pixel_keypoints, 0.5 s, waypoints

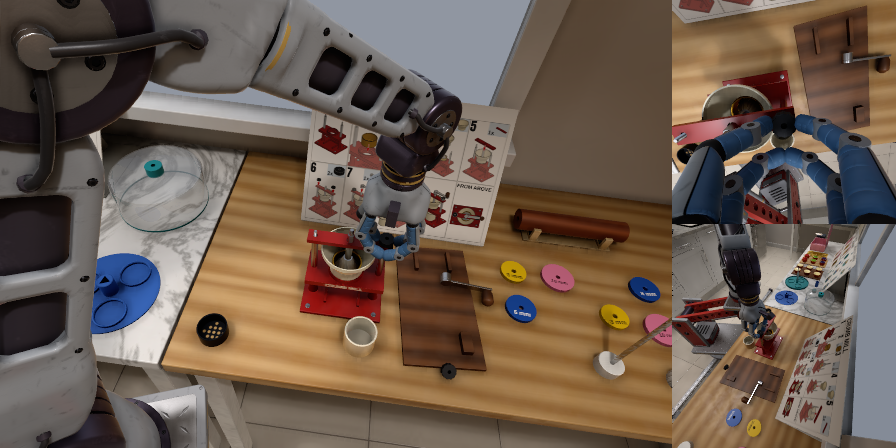R 80 35 665, -6 66 75, 97 23 -13, 20, tips 18 -18 146, 18 18 146, -18 6 142, -18 -5 142. Base. Camera 708, 7 -66 -75

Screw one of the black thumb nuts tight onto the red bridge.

R549443517537513522541530506t500519492i500473488m500486494r500513494 B500500500
